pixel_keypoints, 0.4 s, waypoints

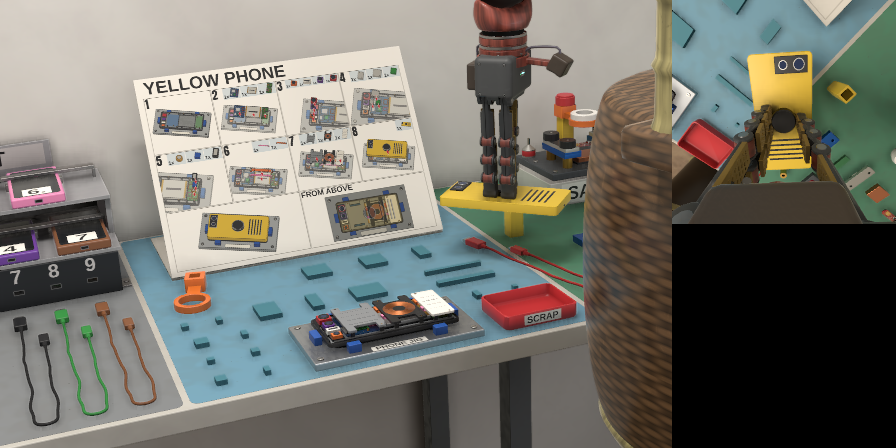R 234 -62 1543, 6 94 33, 46 -32 83, 30. Base. Camera 1386, -7 -94 -33

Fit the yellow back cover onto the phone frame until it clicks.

R611348413615493413613476416 B500500500
